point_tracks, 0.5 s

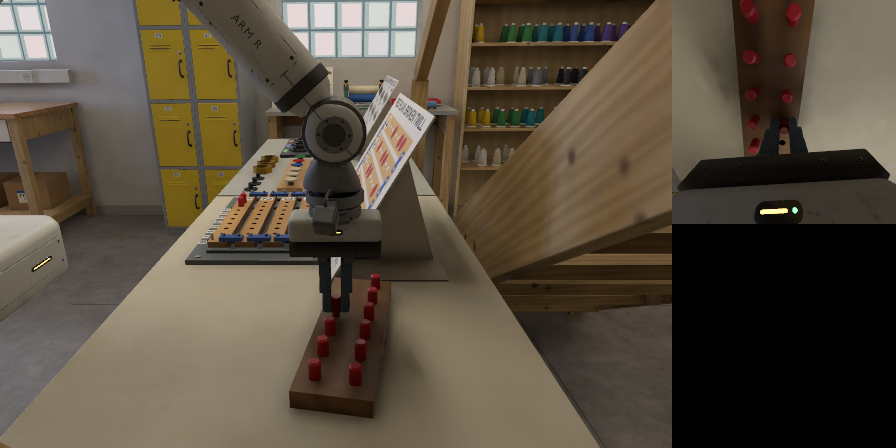R 0 101 598, 1 94 35, -100 0 2, 12. Camera 348, -1 -94 -35
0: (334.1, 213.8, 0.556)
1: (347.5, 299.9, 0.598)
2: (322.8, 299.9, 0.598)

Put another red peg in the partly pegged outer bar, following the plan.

0: (301.0, 158.4, 0.602)
1: (311.3, 242.0, 0.644)
2: (297.1, 242.1, 0.644)
